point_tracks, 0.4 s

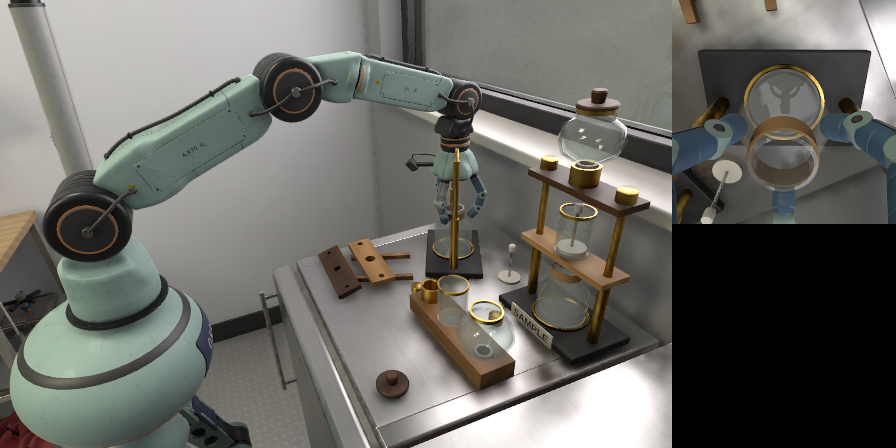R 265 -28 970, 11 88 47, 67 -41 62, 59, tips 0 -38 146, 33 18 146, -33 19 146. Base. Camera 589, -11 -87 -48
0: (453.7, 160.1, 0.914)
1: (443.5, 217.6, 0.946)
2: (461.1, 203.7, 0.995)
3: (0.000, -0.038, 0.146)
4: (0.033, 0.018, 0.146)
5: (-0.033, 0.019, 0.146)
base: (0.000, 0.000, 0.000)

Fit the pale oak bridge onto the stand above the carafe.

0: (453.8, 153.9, 0.907)
1: (443.6, 211.9, 0.939)
2: (461.3, 198.2, 0.988)
3: (0.000, -0.037, 0.146)
